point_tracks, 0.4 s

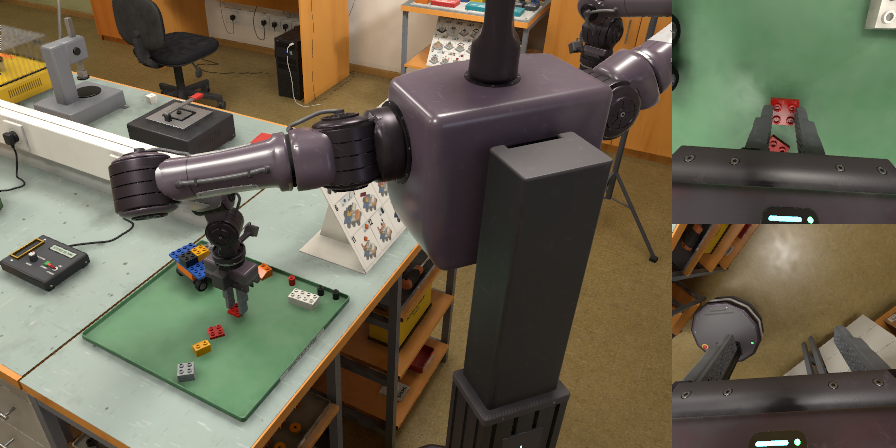R 579 -245 1495, 3 82 57, 95 -20 25, 110. L -216 175 1392, 2 82 57, 85 28 -44, 24. Base. Camera 970, -3 -82 -57
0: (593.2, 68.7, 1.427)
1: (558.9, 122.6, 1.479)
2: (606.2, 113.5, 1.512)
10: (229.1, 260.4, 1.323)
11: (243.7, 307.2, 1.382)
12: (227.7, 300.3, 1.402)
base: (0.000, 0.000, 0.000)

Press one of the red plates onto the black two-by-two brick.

0: (593.4, 68.7, 1.427)
1: (559.1, 122.7, 1.479)
2: (606.4, 113.6, 1.511)
10: (207.0, 227.9, 1.330)
11: (218.0, 274.3, 1.394)
12: (211.4, 270.9, 1.404)
